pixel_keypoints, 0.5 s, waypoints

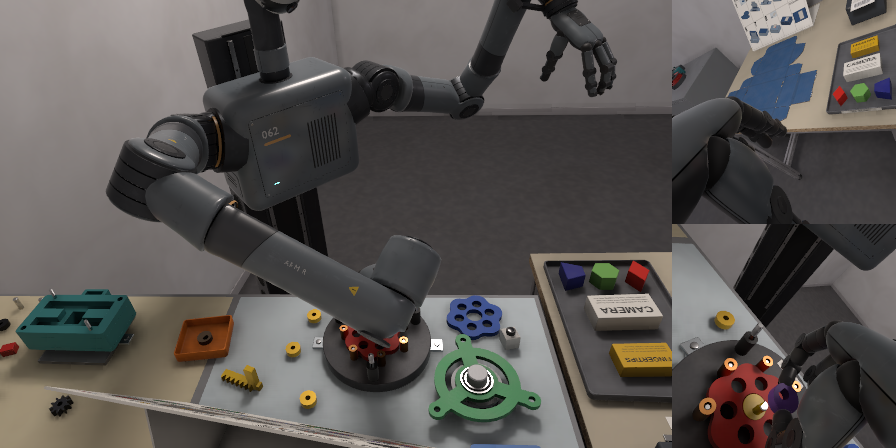R 70 156 784, 11 80 59, -22 -56 80, 11, tips 17 27 108, 26 64 109, 6 45 63, -13 42 57. L 479 -291 957, 12 80 58, -53 -45 72, 96, tips 17 13 122, 29 -106 123, 6 -107 125, -18 -107 121. Base. Camera 663, -12 -80 -58

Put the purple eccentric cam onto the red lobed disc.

R537577524543660528540647516t502506498i499492497m500500500r500499501 L742194500 B500500500
